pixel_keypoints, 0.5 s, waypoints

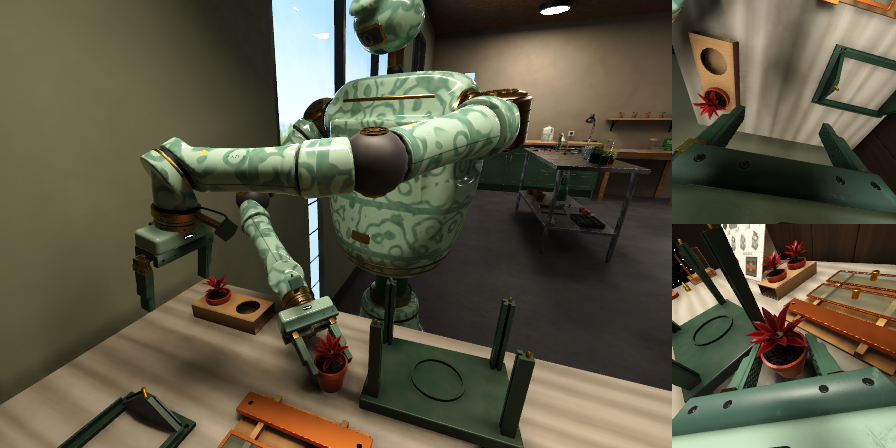R -11 250 544, 47 62 -62, -86 18 -47, 59. L -276 107 528, -19 90 40, -38 31 -87, 104. Base. Camera 461, 0 -94 -33

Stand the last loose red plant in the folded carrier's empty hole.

R466609495508677487473698496 L341498500 B500500500
